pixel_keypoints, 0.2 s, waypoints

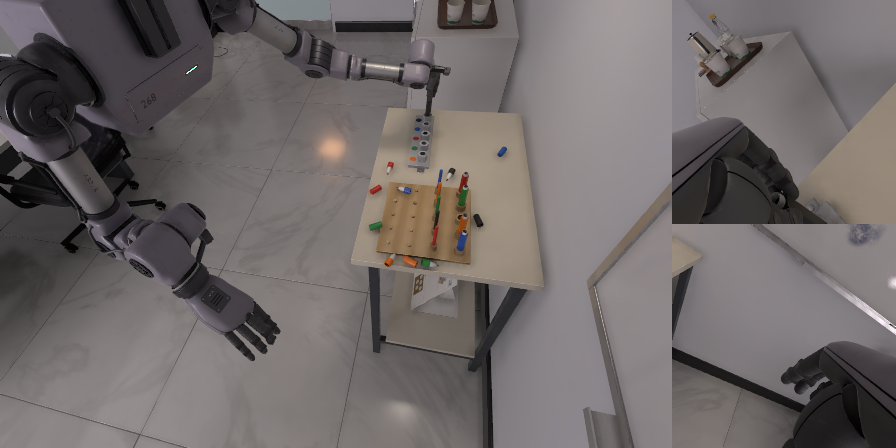R -171 191 699, 10 63 77, 88 31 -36, 96, tips 15 -12 123, 26 105 124, 5 106 125, -16 106 122, -40 102 103. L 338 -459 1280, 12 62 77, -44 73 -52, 9, tips 15 -35 124, 21 -57 126, 5 -61 125, -12 -43 56, -28 -40 51. Base. Camera 849, -10 -63 -77

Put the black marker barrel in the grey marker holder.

R391600500 L596261505592312507593307503t501487496i499506498m500507497r500500500l500501500 B500500500
